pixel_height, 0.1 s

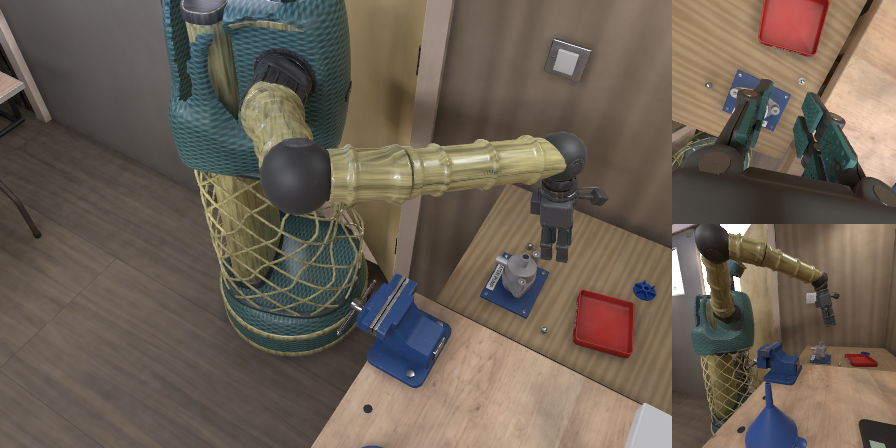R 444 971 753, 21 97 -10, -38 -2 -92, 36. Base. Camera 1199, 0 77 64, 100 0 0

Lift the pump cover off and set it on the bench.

R551225253499502496500 B500500500
